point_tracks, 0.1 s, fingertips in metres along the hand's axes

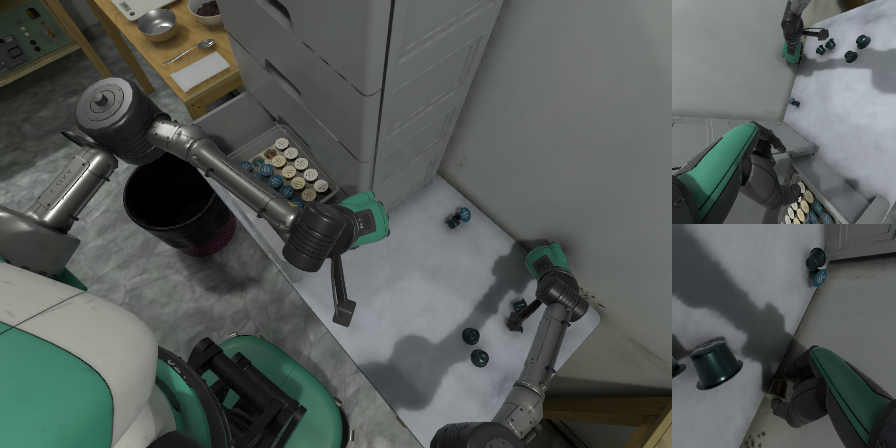R 494 108 840, 74 22 64, -32 -72 62, 11, tips 15 28 124, 16 66 125, 6 43 71, -10 40 62, -21 39 56. L 26 12 635, -26 5 96, -93 24 -26, 33, tips 15 -14 125, 15 -80 126, 6 -44 75, -10 -40 67, -21 -39 60. Base. Camera 850, -3 -43 -90
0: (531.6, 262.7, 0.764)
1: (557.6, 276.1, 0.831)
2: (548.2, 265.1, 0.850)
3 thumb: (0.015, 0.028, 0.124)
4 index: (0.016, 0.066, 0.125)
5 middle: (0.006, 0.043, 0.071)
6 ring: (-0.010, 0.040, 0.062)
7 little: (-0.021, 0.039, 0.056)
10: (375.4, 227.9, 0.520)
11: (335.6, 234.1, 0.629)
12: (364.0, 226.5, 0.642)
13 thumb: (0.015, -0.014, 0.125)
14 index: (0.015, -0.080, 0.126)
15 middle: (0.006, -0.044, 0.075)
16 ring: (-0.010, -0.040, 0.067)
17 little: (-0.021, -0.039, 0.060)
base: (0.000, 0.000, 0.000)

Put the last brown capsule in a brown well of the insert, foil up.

0: (531.9, 259.6, 0.745)
1: (557.7, 270.8, 0.814)
2: (551.4, 263.7, 0.826)
3 thumb: (0.015, 0.033, 0.123)
4 index: (0.016, 0.062, 0.124)
5 middle: (0.006, 0.043, 0.069)
6 ring: (-0.010, 0.040, 0.060)
7 little: (-0.021, 0.039, 0.054)
10: (381.5, 219.7, 0.498)
11: (336.8, 225.6, 0.605)
12: (366.0, 218.2, 0.620)
15 middle: (0.006, -0.044, 0.074)
16 ring: (-0.010, -0.039, 0.066)
